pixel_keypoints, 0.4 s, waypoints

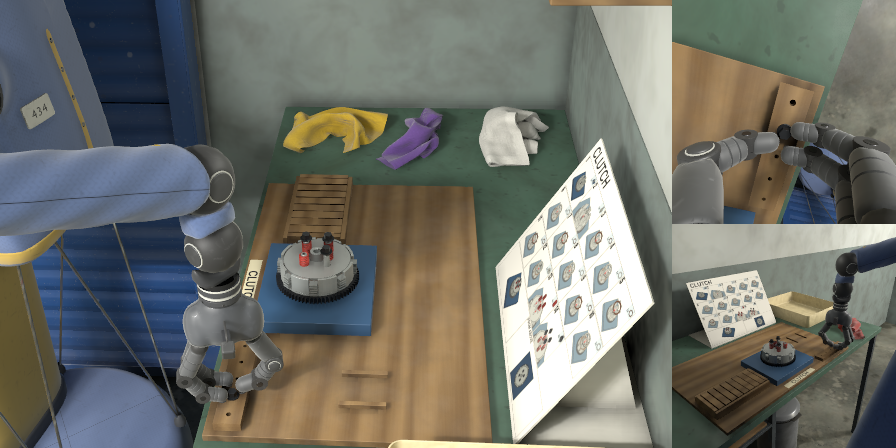R -153 245 1400, 3 83 55, -99 10 -9, 7, tips 0 -17 159, 15 17 161, -15 7 158. Base. Camera 1805, -3 -83 -56

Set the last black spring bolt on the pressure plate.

R386640493401733493388736494t500506497i500494498m500500500 B500500500
